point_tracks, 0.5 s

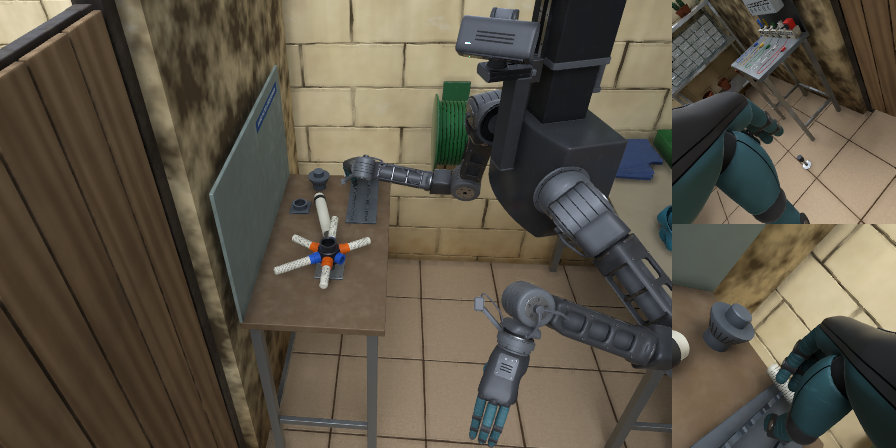R 61 -174 2030, 8 51 86, -36 -79 50, 33, tips 15 23 124, 21 71 126, 4 71 125, -12 71 121. L 280 349 973, -1 79 61, 45 -55 71, 96, tips 15 12 123, 21 -106 124, 4 -106 125, -13 -107 122. Base. Camera 2054, -4 -78 -62
0: (349.0, 160.0, 1.927)
1: (353.2, 183.8, 2.016)
2: (348.1, 173.7, 2.043)
3: (0.015, 0.023, 0.124)
4: (0.021, 0.071, 0.126)
5: (0.004, 0.071, 0.125)
6: (-0.012, 0.071, 0.121)
10: (496.3, 368.7, 0.899)
11: (491.1, 384.4, 1.014)
12: (475.7, 433.7, 0.932)
13: (0.015, 0.012, 0.123)
14: (0.021, -0.106, 0.124)
15: (0.004, -0.106, 0.125)
16: (-0.013, -0.107, 0.122)
base: (0.000, 0.000, 0.000)

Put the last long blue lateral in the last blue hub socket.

0: (353.9, 151.0, 2.024)
1: (357.1, 172.5, 2.120)
2: (357.6, 161.4, 2.142)
4: (0.020, 0.071, 0.126)
5: (0.004, 0.071, 0.126)
6: (-0.012, 0.072, 0.121)
10: (496.2, 368.7, 0.899)
11: (491.0, 384.4, 1.014)
12: (475.6, 433.6, 0.932)
